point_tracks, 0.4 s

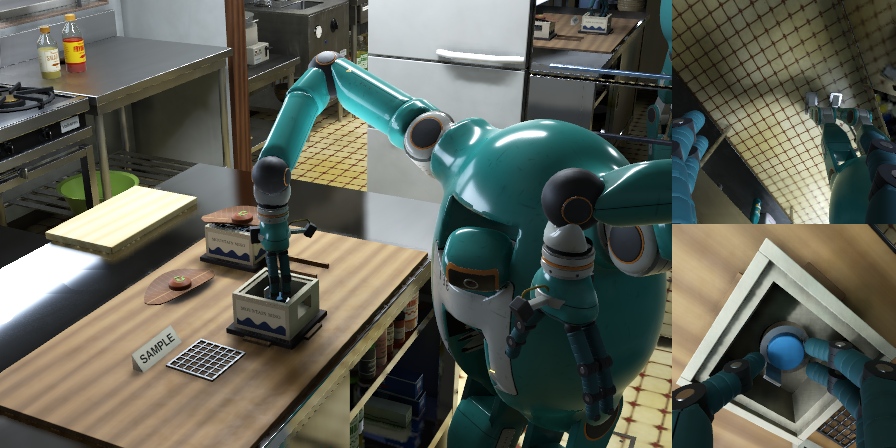R -118 125 1721, 2 93 37, 24 36 -90, 34, tips 0 -25 146, 12 25 147, -12 26 147. L 271 187 1072, 1 92 40, -52 -34 78, 126, tips 0 75 145, 12 -74 147, -12 -74 147. Base. Camera 896, -1 -92 -40
0: (272.8, 230.3, 1.676)
1: (273.2, 280.5, 1.745)
2: (278.0, 291.9, 1.697)
3: (0.000, -0.025, 0.146)
4: (0.012, 0.025, 0.147)
5: (-0.012, 0.026, 0.147)
10: (563.3, 288.3, 1.024)
11: (513.3, 347.8, 1.129)
12: (598.7, 403.8, 1.015)
13: (0.000, 0.075, 0.145)
14: (0.012, -0.074, 0.147)
15: (-0.012, -0.074, 0.147)
base: (0.000, 0.000, 0.000)

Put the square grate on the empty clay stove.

0: (258.3, 214.7, 1.634)
1: (253.4, 261.4, 1.726)
2: (269.7, 283.7, 1.632)
3: (0.000, -0.053, 0.146)
4: (0.012, 0.053, 0.147)
5: (-0.012, 0.053, 0.147)
10: (563.3, 288.3, 1.024)
11: (513.3, 347.8, 1.129)
12: (598.8, 403.8, 1.015)
